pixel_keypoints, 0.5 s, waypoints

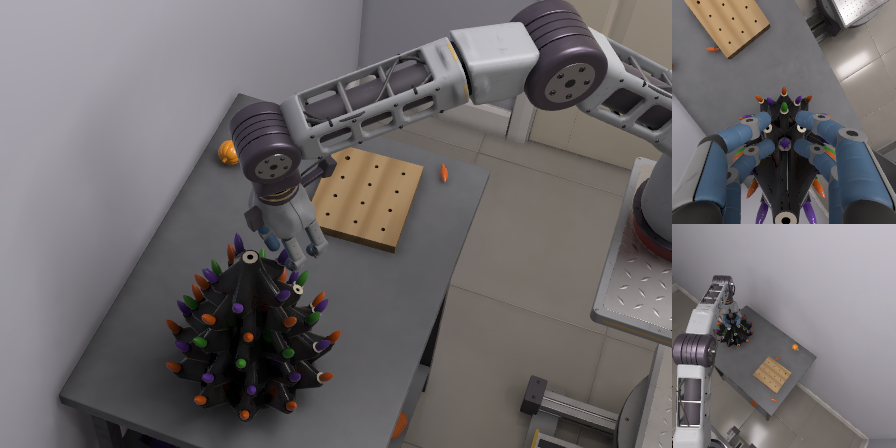R -62 30 1584, 10 51 85, 62 63 -46, 26, tips 18 -21 146, 18 21 147, -18 19 146, -18 -19 146. Camera 1545, 4 -61 -79

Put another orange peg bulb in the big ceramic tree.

R455430494458485494474516494t500501500i500499500m500501500r500499500
